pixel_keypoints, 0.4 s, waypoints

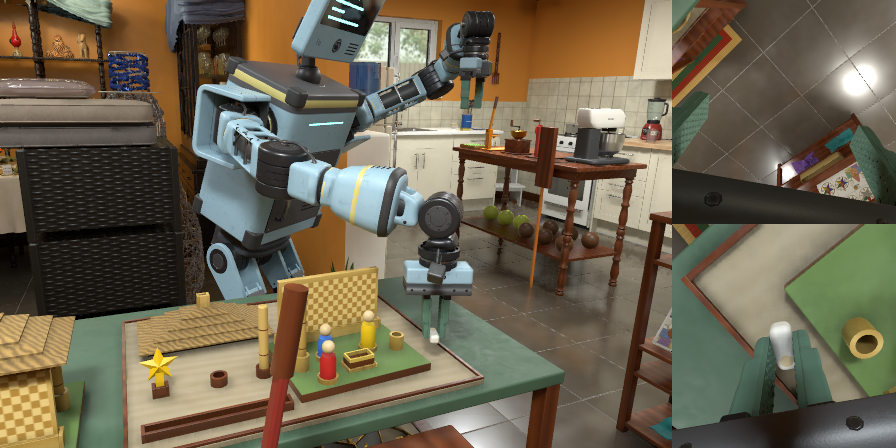R 172 186 894, -2 97 23, -100 -1 -1, 15. L 378 -334 1417, -2 97 24, 52 -20 83, 110. Base. Camera 467, 2 -97 -25

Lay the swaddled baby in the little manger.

R584548482586646488576649479 L637253500 B500500500
